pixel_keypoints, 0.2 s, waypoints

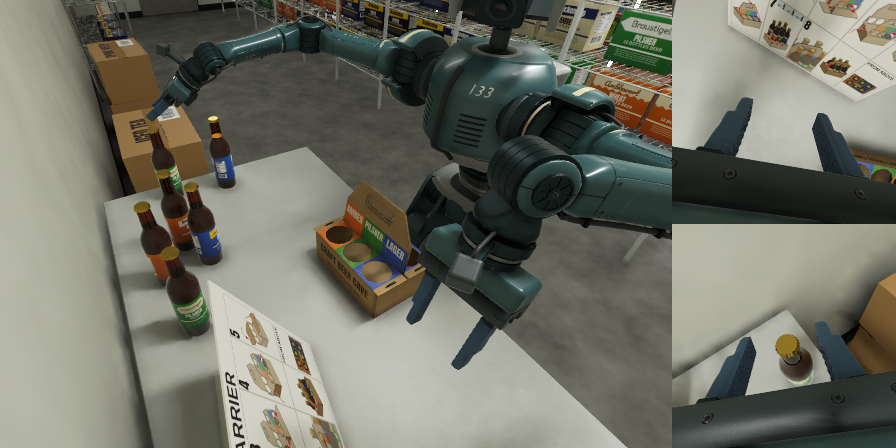R -481 -303 1001, -80 52 30, -14 -64 75, 60. L 121 130 442, -27 83 49, -60 -54 59, 61. Base. Camera 1507, 1 -76 -65

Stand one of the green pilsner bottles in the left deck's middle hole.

R349297510 L648543500 B500500500
